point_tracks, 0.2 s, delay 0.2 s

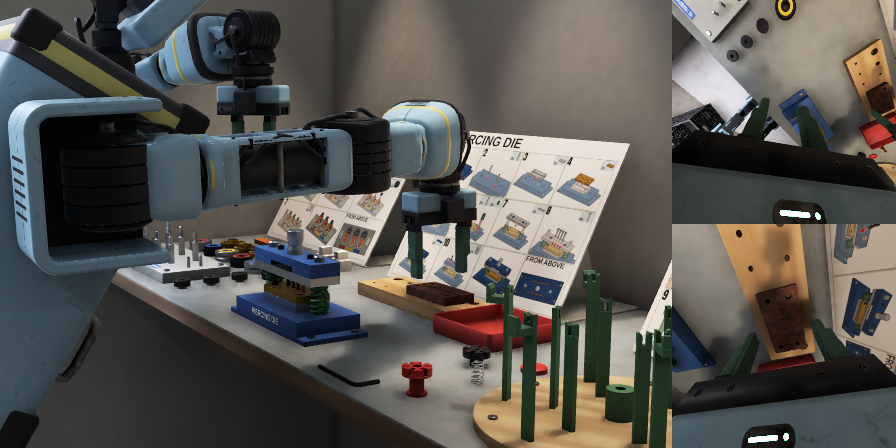R 162 68 1607, 1 99 15, 87 -9 49, 75. L -135 -107 1693, 0 99 15, 94 5 -33, 40. Base. Camera 384, 0 -99 -15
0: (438.4, 190.6, 1.589)
1: (413.3, 269.9, 1.584)
2: (462.6, 263.4, 1.630)
10: (252.0, 85.0, 1.675)
11: (270.1, 158.7, 1.683)
12: (236.6, 157.8, 1.703)
base: (0.000, 0.000, 0.000)

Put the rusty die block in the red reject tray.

0: (438.0, 212.1, 1.595)
1: (413.0, 291.2, 1.590)
2: (462.1, 284.1, 1.636)
10: (252.1, 85.0, 1.676)
11: (270.1, 158.7, 1.684)
12: (236.6, 157.8, 1.703)
